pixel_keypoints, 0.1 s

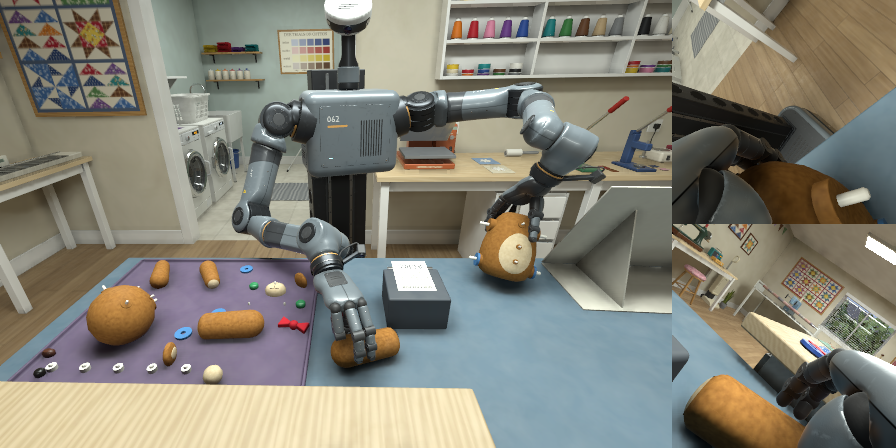R 36 212 576, 15 99 -1, 26 -5 -96, 68, tips 16 5 124, 27 89 125, 6 89 124, -13 40 66. L 428 21 780, -23 97 7, 20 12 -97, 95, tips 17 9 123, 29 -102 124, 6 -105 125, -17 -98 122. Base. Camera 469, -2 -91 -42

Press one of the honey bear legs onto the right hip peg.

R510579487511665505528695497t501495499i500500500m500500500r500500500 L690438500692515509662507491t503449500i504532502m495524499r494505501 B500500500
